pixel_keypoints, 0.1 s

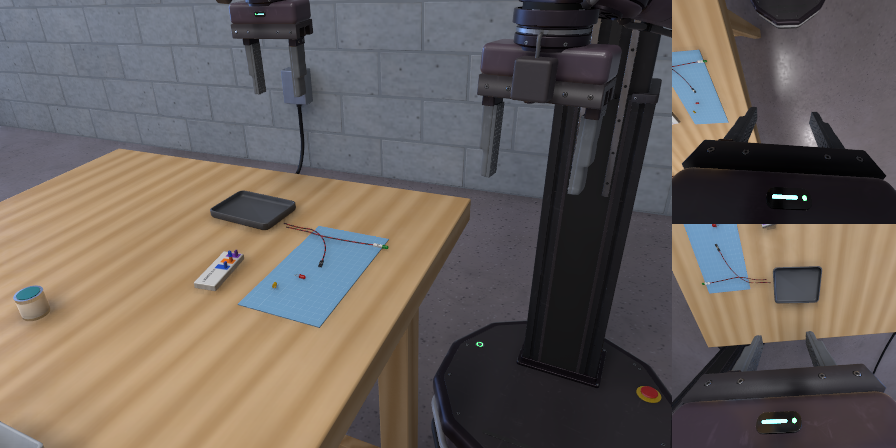R -86 -209 806, 7 88 48, -89 -16 44, 62. L 194 -52 528, 2 90 43, 80 24 -54, 76. Camera 390, -7 -88 -48

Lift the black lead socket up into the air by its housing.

R436187479457317492434314470 L702241515708439523655419488
